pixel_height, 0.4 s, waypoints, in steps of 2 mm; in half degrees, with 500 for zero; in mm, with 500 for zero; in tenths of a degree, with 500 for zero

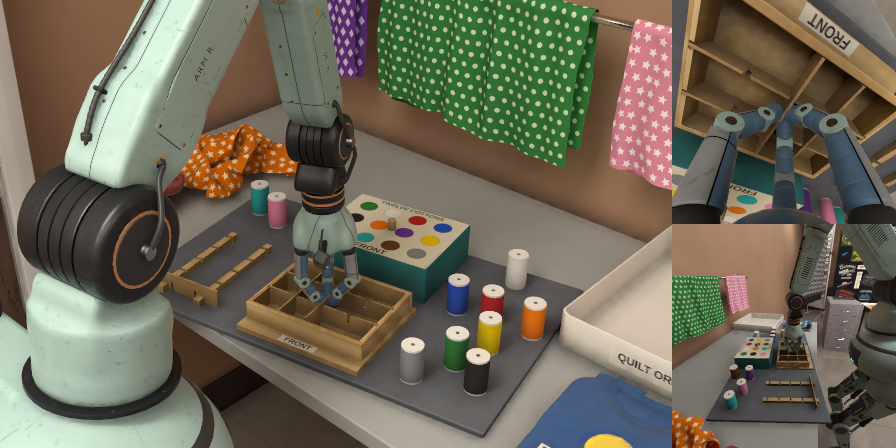R -12 770 1119, 4 100 -1, -85 4 53, 0, tips 0 -10 146, 6 4 146, -6 4 146. Base. Camera 1603, 0 50 86, 100 0 0

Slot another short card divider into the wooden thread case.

R327292418499499500505t500497500i503502500m497502500 B499500500
